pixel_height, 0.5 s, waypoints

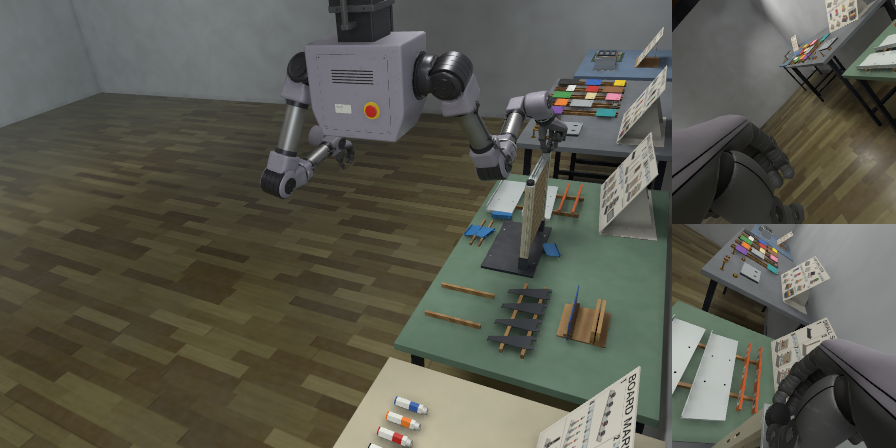R 684 756 1763, -1 100 0, 79 0 61, 17, tips 14 30 124, 22 63 125, 5 62 124, -11 40 60, -27 38 55. L -44 800 1912, 3 96 27, -58 24 -78, 25, tips 15 -27 124, 22 -67 125, 5 -66 125, -11 -40 66, -27 -38 59. Base. Camera 1095, -5 49 87, 99 10 0

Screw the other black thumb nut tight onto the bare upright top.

R547147339499614500485t503517495i499492498m500494498r500502496l500501497 L345162295500500500501t500500500i500499500m500500500r500500500l500500500 B500500500
